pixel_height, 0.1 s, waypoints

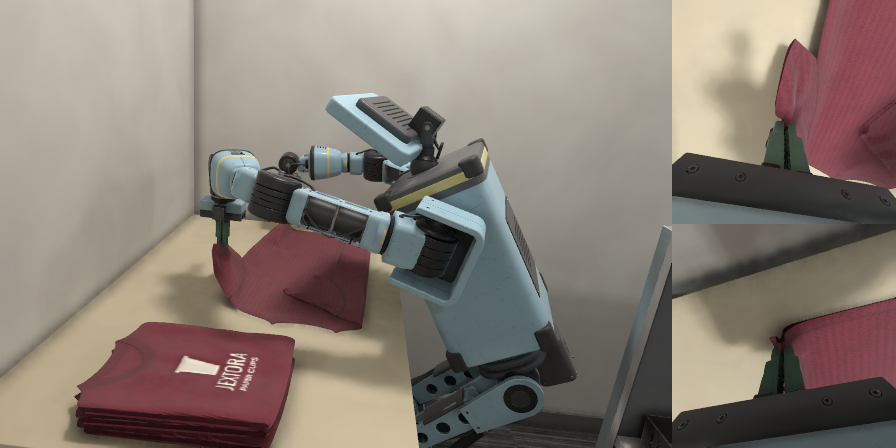R -136 565 1735, -1 100 1, 99 1 -10, 4. L -267 494 1271, -1 100 1, 100 1 -10, 3. Base. Camera 617, 3 31 95, 100 -9 0

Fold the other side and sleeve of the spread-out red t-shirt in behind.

R287217059500501500502 L234235145500500500499 B499500500
